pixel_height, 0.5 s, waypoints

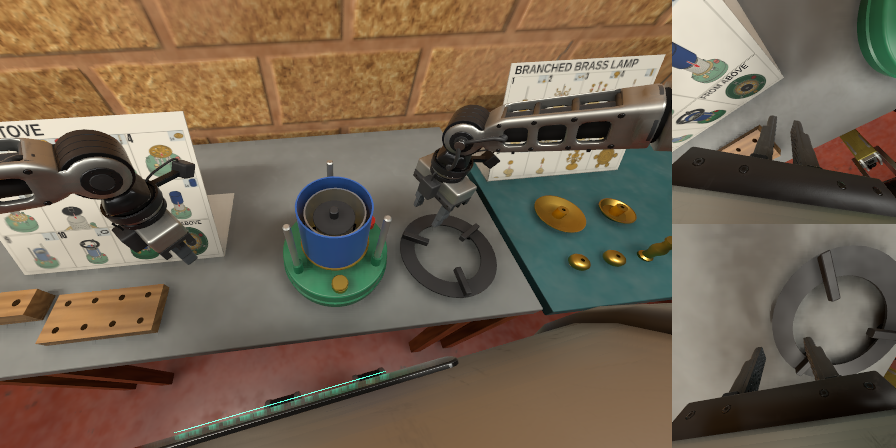R 208 459 351, 0 100 0, 47 0 -88, 54. L -274 410 221, -1 100 0, 77 1 -64, 21. Base. Head -14 55. Camera 522, 0 82 57, 100 0 0

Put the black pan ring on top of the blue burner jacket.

R422221021500500500500 L183251112 B500500500
